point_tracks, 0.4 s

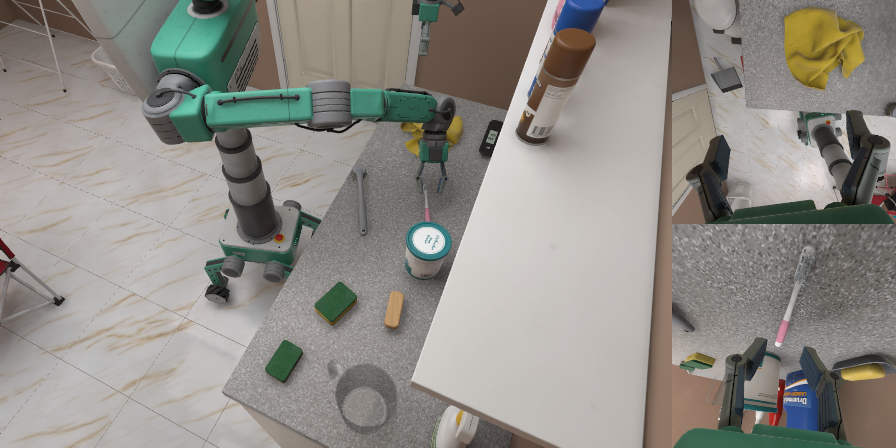R 265 -98 1221, 0 94 35, 100 2 -5, 42. L 263 -545 1303, 3 57 82, -16 82 -56, 116. Base. Camera 1029, -3 -57 -82
0: (432.8, 145.4, 1.179)
1: (418.2, 187.9, 1.223)
2: (440.3, 188.3, 1.220)
10: (428.8, 1.6, 1.204)
11: (421.9, 54.7, 1.265)
12: (423.8, 28.2, 1.341)
base: (0.000, 0.000, 0.000)

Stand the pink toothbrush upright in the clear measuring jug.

0: (430.3, 156.0, 1.214)
1: (416.2, 196.9, 1.258)
2: (437.7, 197.3, 1.255)
